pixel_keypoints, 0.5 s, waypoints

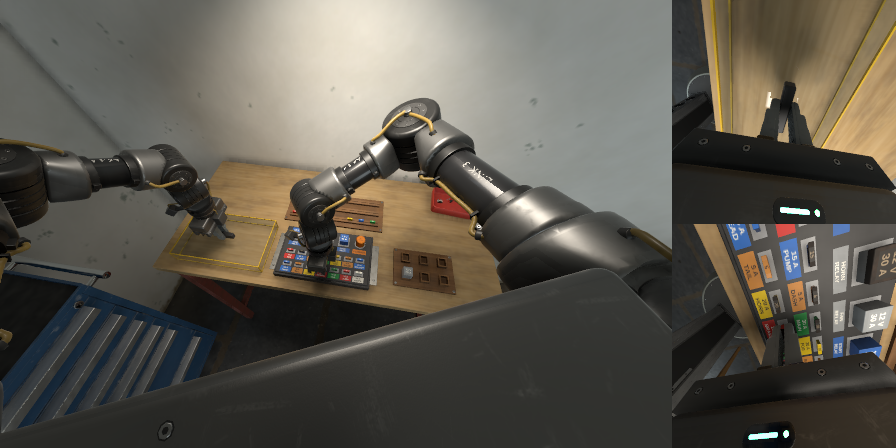R -43 129 687, 0 56 83, 16 -82 55, 4. L -371 31 733, 0 56 83, 16 -82 55, 13. Base. Head -14 56. Camera 660, 0 -56 -83

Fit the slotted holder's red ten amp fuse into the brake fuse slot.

R484536514485566516487561509 L369479499388508494385516504 B500500500
